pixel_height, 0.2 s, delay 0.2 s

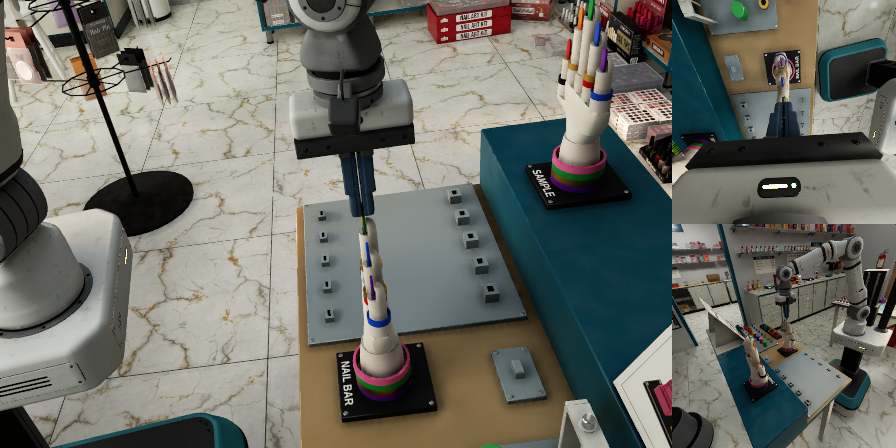R -18 382 539, 1 100 0, -100 0 -6, 1. Camera 649, -7 60 80, 99 12 0

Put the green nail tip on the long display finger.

R361208259500500500499
